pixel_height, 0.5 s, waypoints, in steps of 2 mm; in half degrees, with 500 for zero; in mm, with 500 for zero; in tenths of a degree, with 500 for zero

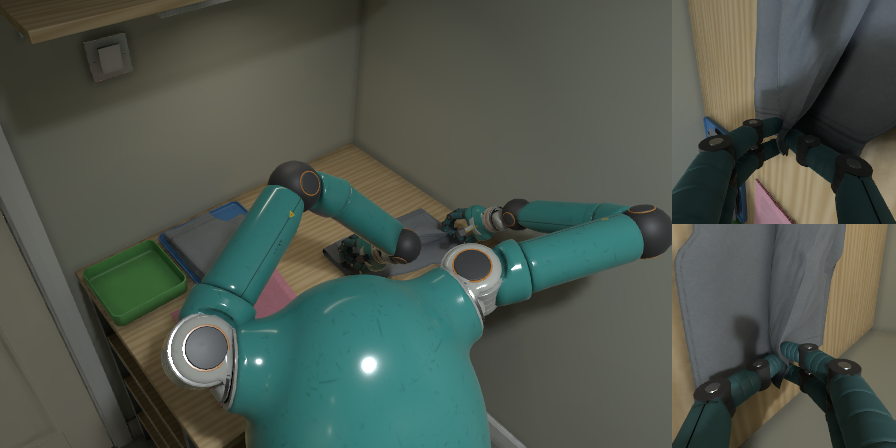R 339 980 1068, -44 71 54, -44 -70 56, 0, tips 0 -9 145, 12 3 147, -12 4 147. L 73 978 955, -44 71 55, 45 70 -56, 0, tips 0 8 145, 12 -9 147, -12 -8 147. Base. Camera 1820, 3 67 74, 100 -4 0

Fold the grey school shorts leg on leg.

R444218428500500500501t500523487i500482490m500481490 L346252423500500500500t500476486i500520490m500520489
